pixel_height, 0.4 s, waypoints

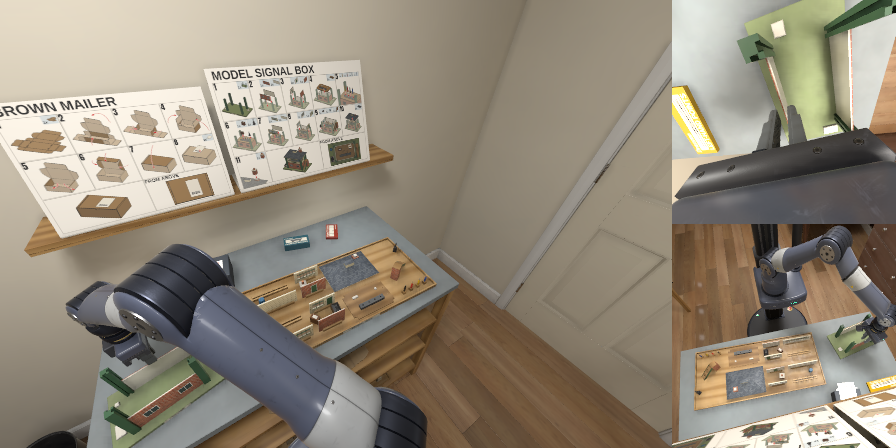R -470 653 293, 0 100 0, 65 0 -76, 13. Base. Camera 755, 0 62 79, 100 0 0

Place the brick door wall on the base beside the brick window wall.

R159335154500501500503 B500500500
